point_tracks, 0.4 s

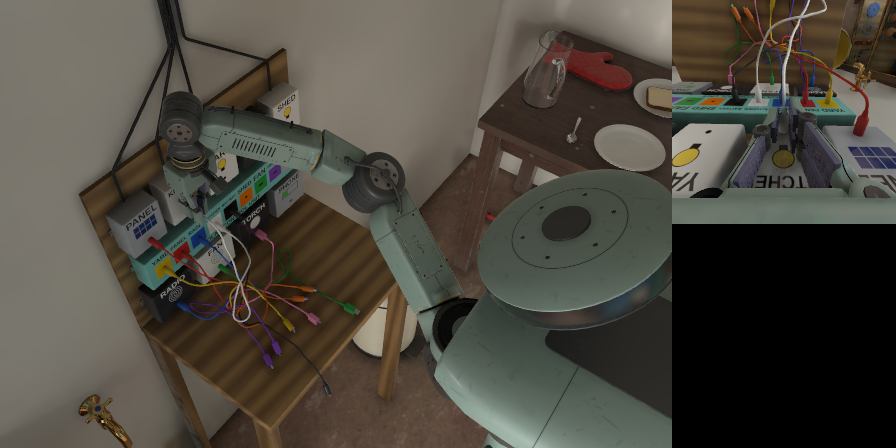R -274 -28 1257, -6 61 79, -60 62 -51, 11. Base. Camera 1250, 0 -64 -77
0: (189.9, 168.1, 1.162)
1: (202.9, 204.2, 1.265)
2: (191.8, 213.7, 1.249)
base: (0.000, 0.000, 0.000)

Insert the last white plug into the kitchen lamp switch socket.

0: (186.1, 165.9, 1.166)
1: (197.1, 203.4, 1.266)
2: (189.8, 209.5, 1.256)
